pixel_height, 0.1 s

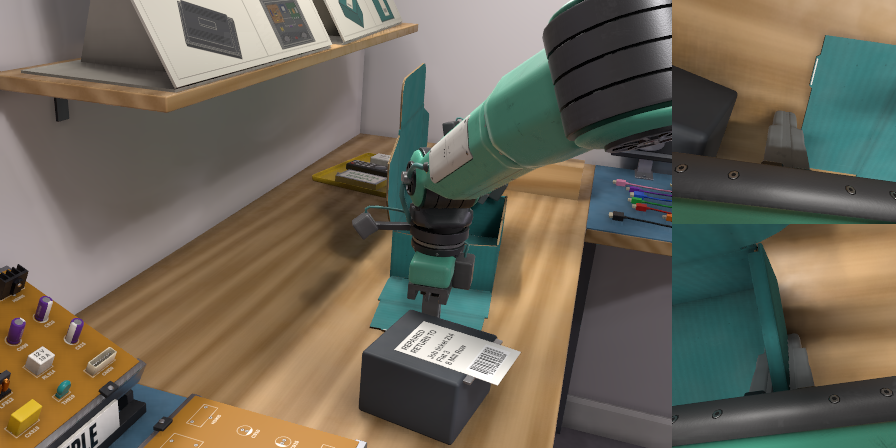R 232 447 1199, -38 92 12, 29 0 96, 10. L 139 450 795, 1 100 0, 28 0 96, 0. Base. Camera 468, 2 36 93, 100 -5 0

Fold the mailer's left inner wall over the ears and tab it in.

R450231002501501502499 L426340007500500500501 B500500500
